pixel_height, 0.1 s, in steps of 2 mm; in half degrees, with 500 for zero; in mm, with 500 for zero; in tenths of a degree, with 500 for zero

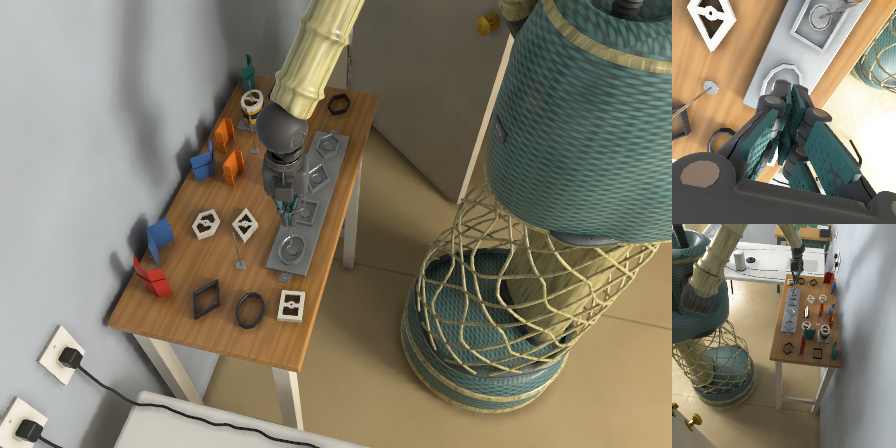R -82 841 656, 0 100 0, 100 0 -3, 2. Base. Camera 1811, 1 80 60, 100 -1 0

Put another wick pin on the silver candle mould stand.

R288210487500500500498 B500500500
